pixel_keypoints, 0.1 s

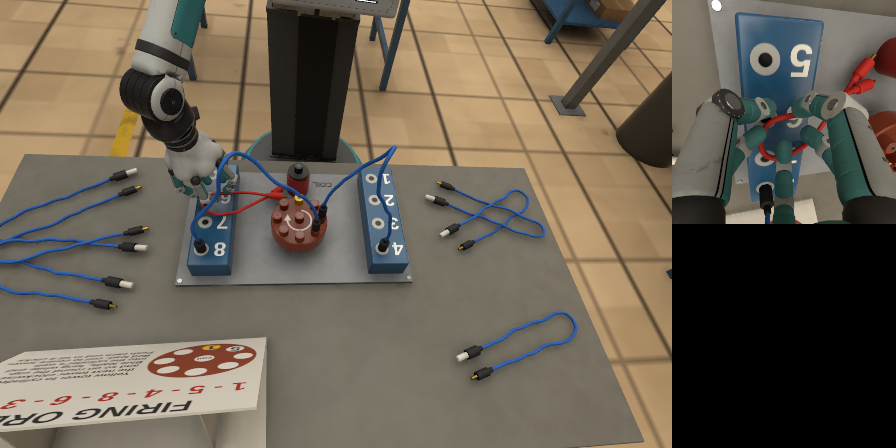R -259 -78 782, 8 47 88, 69 61 -39, 36, tips 0 -26 146, 24 -8 146, 15 21 146, -15 21 146, -26 -8 146. Base. Camera 1537, 12 -53 -84

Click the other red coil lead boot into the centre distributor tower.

R352381484369426488385450484t500498500i503499500m502502500r498502500l497499500 B500500500
